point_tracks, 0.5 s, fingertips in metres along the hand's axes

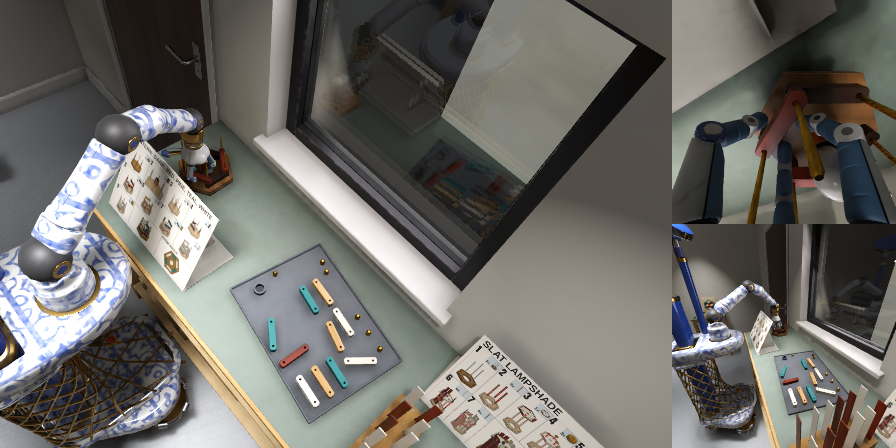R -471 -175 1648, -15 53 84, 25 -80 55, 35, tips 0 -30 147, 20 12 145, -20 12 145. Base. Camera 1423, 15 -53 -83
0: (193.7, 148.8, 1.548)
1: (193.7, 177.9, 1.633)
2: (200.2, 165.9, 1.663)
3 thumb: (0.000, -0.030, 0.147)
4 index: (0.020, 0.012, 0.145)
5 middle: (-0.020, 0.012, 0.145)
base: (0.000, 0.000, 0.000)

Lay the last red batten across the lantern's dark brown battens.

0: (193.0, 143.9, 1.528)
1: (192.6, 174.5, 1.611)
2: (200.2, 160.7, 1.646)
3 thumb: (0.000, -0.031, 0.147)
4 index: (0.026, 0.015, 0.147)
5 middle: (-0.026, 0.015, 0.147)
